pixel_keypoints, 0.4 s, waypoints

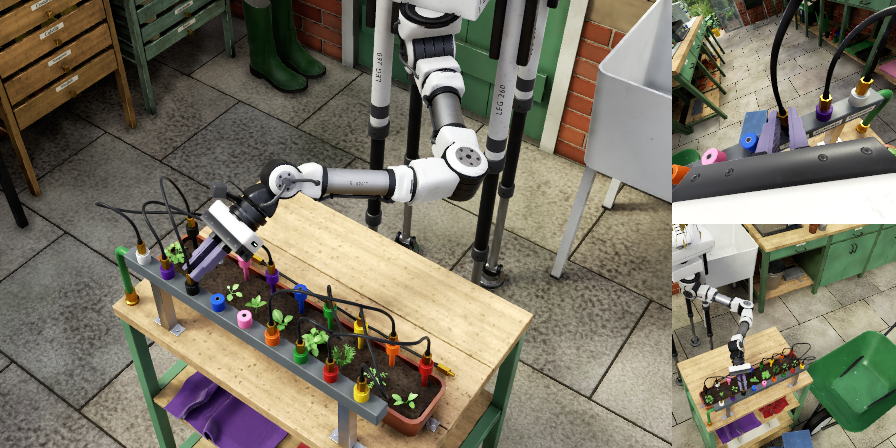R -250 81 1502, -69 72 -7, -63 -55 54, 13. Base. Camera 2199, -1 -70 -72

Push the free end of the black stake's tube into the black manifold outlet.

R405506507362585511356575506 B500500500
